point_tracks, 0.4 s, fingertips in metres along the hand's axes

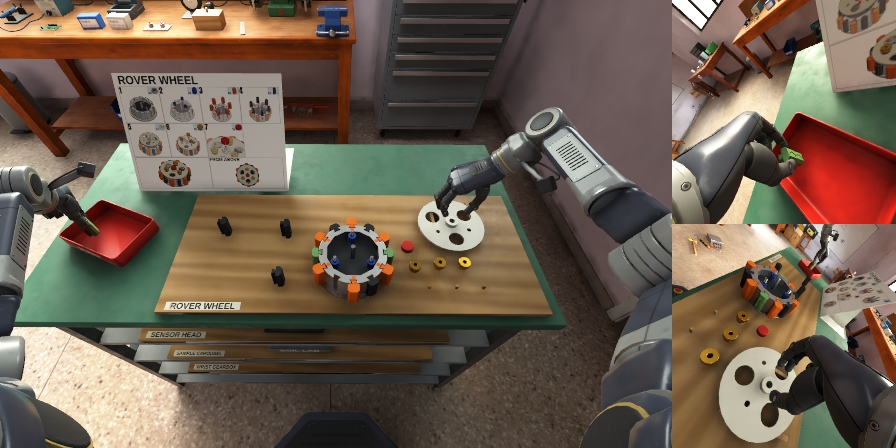R 285 -34 729, -1 61 79, -100 -1 -1, 38, tips 15 20 125, 24 73 125, 6 73 125, -10 40 66, -21 39 59. L -599 -9 731, 0 62 79, 64 61 -48, 8, tips 16 -31 124, 16 -63 125, 7 -45 63, -11 -43 56, -22 -42 51. Base. Head 0 52. Camera 638, 0 -61 -79
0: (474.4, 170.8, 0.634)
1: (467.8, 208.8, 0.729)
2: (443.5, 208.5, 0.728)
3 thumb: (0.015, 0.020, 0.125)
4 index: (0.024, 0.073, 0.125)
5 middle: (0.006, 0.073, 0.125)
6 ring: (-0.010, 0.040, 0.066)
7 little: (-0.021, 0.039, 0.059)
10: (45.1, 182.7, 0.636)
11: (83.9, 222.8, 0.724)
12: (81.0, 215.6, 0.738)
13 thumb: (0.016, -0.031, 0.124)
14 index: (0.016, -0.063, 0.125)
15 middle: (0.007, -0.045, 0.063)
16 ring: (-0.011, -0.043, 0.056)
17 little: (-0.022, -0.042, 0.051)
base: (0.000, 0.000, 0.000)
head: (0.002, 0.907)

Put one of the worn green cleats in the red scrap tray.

0: (474.5, 170.8, 0.634)
1: (467.9, 208.9, 0.729)
2: (443.6, 208.6, 0.728)
6 ring: (-0.010, 0.041, 0.065)
10: (49.5, 187.0, 0.645)
11: (86.8, 224.9, 0.735)
12: (84.7, 219.9, 0.745)
13 thumb: (0.016, -0.030, 0.124)
14 index: (0.015, -0.065, 0.125)
15 middle: (0.007, -0.045, 0.062)
16 ring: (-0.010, -0.043, 0.056)
17 little: (-0.021, -0.041, 0.052)
head: (0.003, 0.907)
